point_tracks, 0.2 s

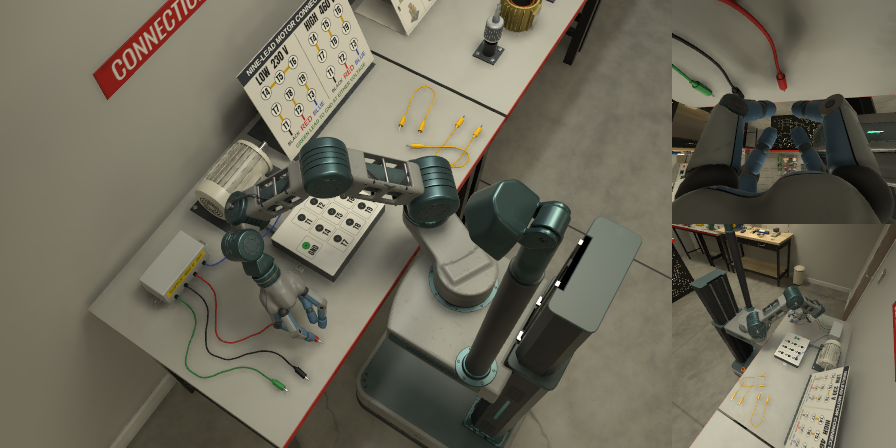R -58 234 1529, 53 73 44, 84 -39 -38, 36, tips 0 -28 157, 27 0 158, 0 28 158, -28 0 157. Base. Camera 1539, -5 -46 -89
0: (279.7, 289.4, 1.476)
1: (299.4, 329.1, 1.540)
2: (319.7, 321.1, 1.518)
3: (0.000, -0.028, 0.157)
4: (0.027, 0.000, 0.158)
5: (0.000, 0.028, 0.158)
6: (-0.028, 0.000, 0.157)
base: (0.000, 0.000, 0.000)

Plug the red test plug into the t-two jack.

0: (279.8, 294.5, 1.491)
1: (300.3, 333.2, 1.554)
2: (320.1, 324.6, 1.534)
3: (0.000, -0.028, 0.158)
5: (0.000, 0.027, 0.157)
